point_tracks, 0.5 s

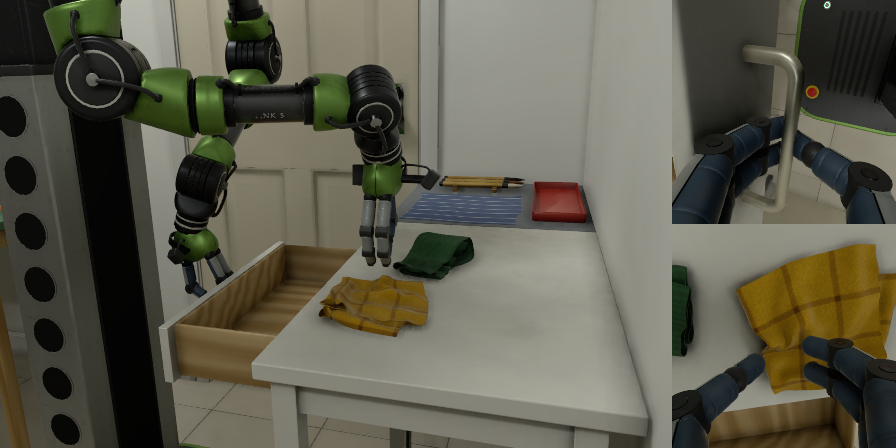R 70 43 911, 0 98 18, -31 17 -93, 28, tips 0 -23 146, 12 22 146, -12 22 147. L -224 144 1134, 36 92 14, -88 28 38, 0, tips 0 7 143, 12 0 144, -12 0 144. Base. Camera 1154, -4 -96 -27
0: (382.2, 172.2, 0.890)
1: (385.0, 247.8, 0.934)
2: (377.3, 254.6, 0.888)
3: (0.000, -0.023, 0.146)
4: (0.012, 0.022, 0.146)
5: (-0.012, 0.022, 0.147)
10: (191.9, 241.1, 1.117)
11: (212.4, 300.6, 1.138)
12: (221.0, 298.1, 1.130)
13: (0.000, 0.007, 0.143)
14: (0.012, 0.000, 0.144)
15: (-0.012, 0.000, 0.144)
base: (0.000, 0.000, 0.000)

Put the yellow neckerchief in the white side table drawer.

0: (380.1, 170.8, 0.876)
1: (384.8, 244.9, 0.928)
2: (377.0, 254.0, 0.884)
3: (0.000, -0.024, 0.146)
4: (0.012, 0.023, 0.146)
5: (-0.012, 0.023, 0.147)
10: (191.2, 238.7, 1.116)
11: (211.4, 298.4, 1.136)
12: (220.0, 296.0, 1.129)
13: (0.000, -0.012, 0.132)
14: (0.012, 0.016, 0.135)
15: (-0.012, 0.010, 0.139)
